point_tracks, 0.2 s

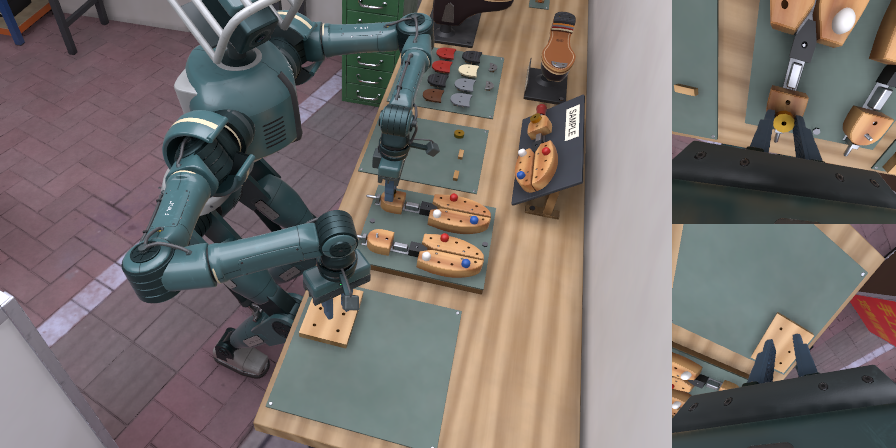R 2 156 1111, 1 67 74, -88 36 -32, 26. L 130 -78 1414, 1 67 74, -26 71 -65, 27. Base. Camera 1058, -1 -67 -74
0: (335.9, 267.0, 1.023)
1: (346.9, 301.9, 1.119)
2: (325.4, 311.8, 1.104)
10: (392.9, 151.5, 1.325)
11: (387.7, 197.0, 1.399)
12: (391.7, 183.6, 1.429)
base: (0.000, 0.000, 0.000)

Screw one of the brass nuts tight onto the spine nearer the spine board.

0: (335.9, 266.9, 1.023)
1: (346.9, 301.8, 1.119)
2: (325.4, 311.7, 1.104)
10: (393.0, 151.8, 1.326)
11: (384.6, 194.4, 1.406)
12: (394.9, 186.7, 1.423)
